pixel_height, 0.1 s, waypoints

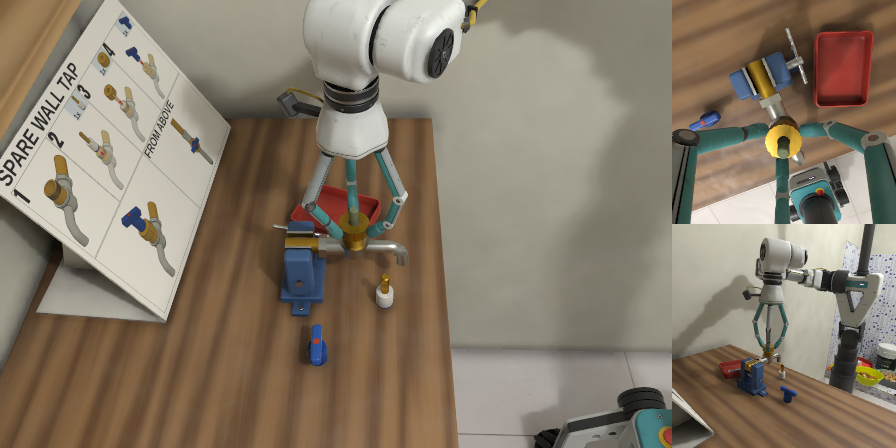R 0 648 587, 0 100 0, 83 0 56, 38, tips 0 -26 199, 21 13 199, -22 10 199. Base. Camera 777, -3 74 67, 100 4 0

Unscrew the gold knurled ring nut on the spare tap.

R353222128500497500507t500497500i503501500m498502500 B500499500
